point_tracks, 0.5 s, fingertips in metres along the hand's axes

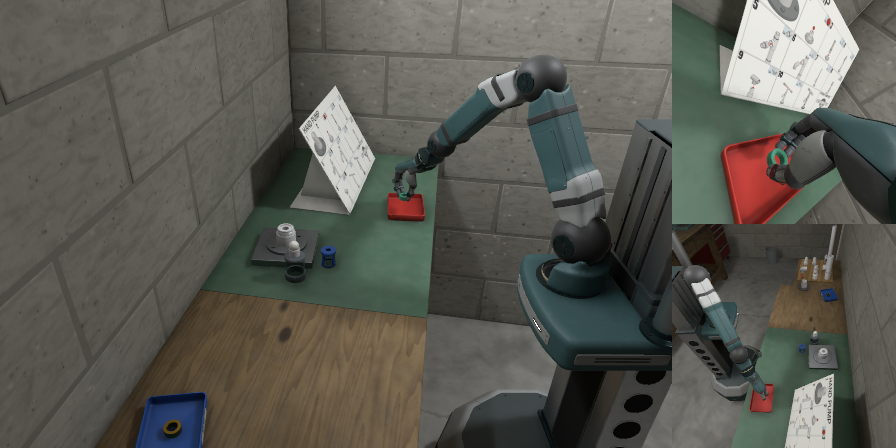R 205 -90 1591, -2 84 54, -52 -47 71, 24, tips 15 28 124, 21 66 125, 4 66 125. Base. Camera 1572, 0 -85 -52
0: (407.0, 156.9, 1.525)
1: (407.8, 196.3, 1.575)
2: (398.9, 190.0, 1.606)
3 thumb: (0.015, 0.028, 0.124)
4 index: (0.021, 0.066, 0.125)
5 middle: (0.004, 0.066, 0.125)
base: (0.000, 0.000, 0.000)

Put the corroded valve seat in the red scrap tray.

0: (411.0, 156.1, 1.533)
1: (410.2, 194.3, 1.588)
2: (404.4, 190.1, 1.609)
3 thumb: (0.016, 0.041, 0.121)
4 index: (0.020, 0.056, 0.122)
5 middle: (0.004, 0.063, 0.124)
